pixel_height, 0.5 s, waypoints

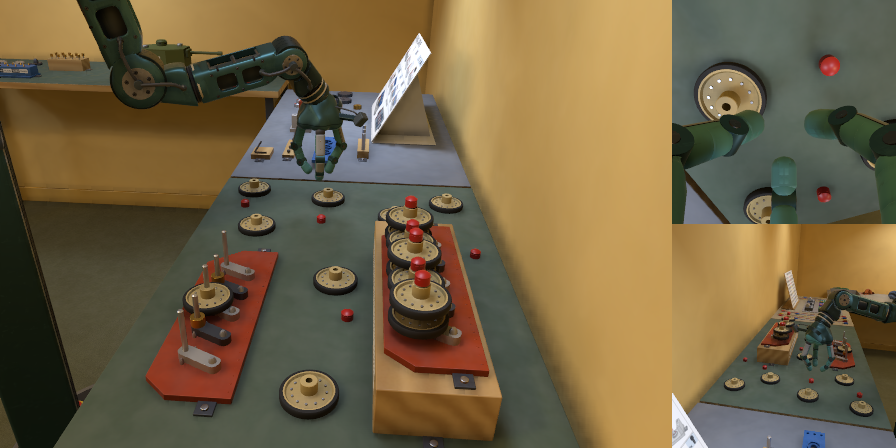R -28 403 1036, -1 100 -1, -83 -1 -56, 32, tips 0 -24 152, 21 12 152, -21 12 152. Base. Camera 500, 1 46 89, 100 -2 0

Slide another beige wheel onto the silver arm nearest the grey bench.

R328179051501491499501t500500500i499500500m500500500
